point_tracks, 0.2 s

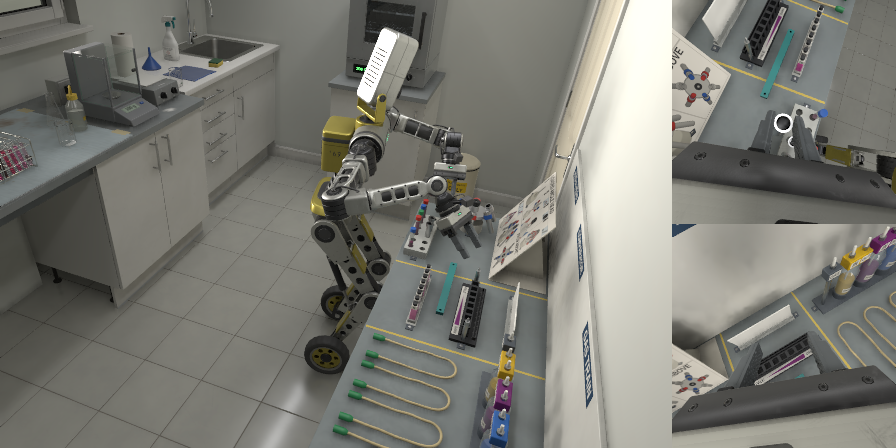R 389 71 1463, 50 87 2, -65 38 -66, 64. L 392 -91 1807, -13 99 -5, -98 -12 15, 25. Base. Camera 1886, 6 -84 -55
0: (449.9, 211.5, 1.461)
1: (477.2, 241.9, 1.491)
2: (463.4, 254.1, 1.436)
10: (449.5, 164.0, 1.813)
11: (439.1, 196.6, 1.811)
12: (452.0, 198.0, 1.804)
base: (0.000, 0.000, 0.000)

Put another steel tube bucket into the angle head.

0: (449.8, 211.5, 1.461)
1: (477.2, 241.8, 1.491)
2: (463.3, 254.0, 1.435)
10: (457.9, 154.6, 1.816)
11: (450.3, 188.0, 1.822)
12: (461.1, 188.6, 1.817)
